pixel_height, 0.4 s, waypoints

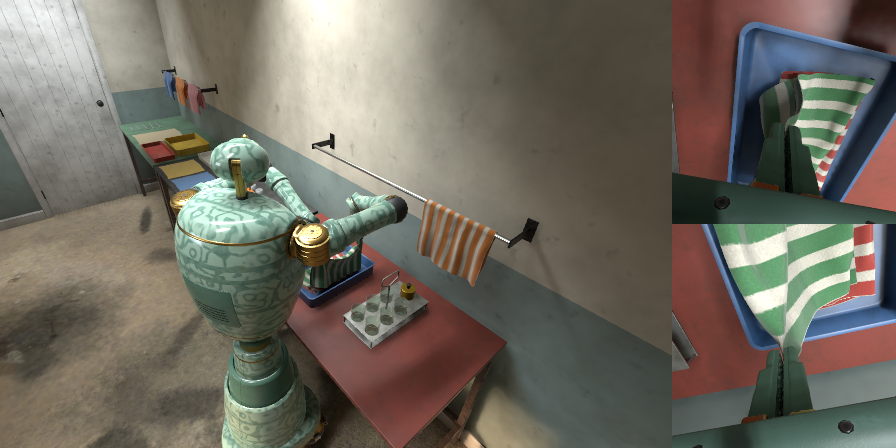R 123 903 1239, 11 99 8, -63 1 77, 2. L -70 905 1090, 10 99 9, -63 -1 78, 2. Base. Camera 1084, 1 55 84, 100 -2 0

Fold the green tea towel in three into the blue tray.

R358240181501501501503 L314261179500500500498 B500500501
